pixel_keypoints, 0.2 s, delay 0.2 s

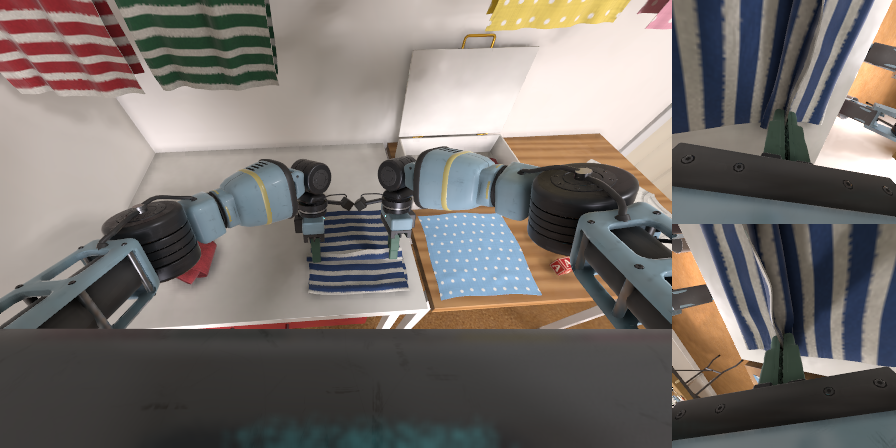R 145 75 665, 3 90 43, -5 -43 90, 2. L -49 83 659, 3 90 44, 6 44 -90, 2. Base. Head 0 55. Camera 737, 0 -57 -82

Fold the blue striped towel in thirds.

R565477414561547431558537442 L475481414479552432479540443 B500500500 E500499
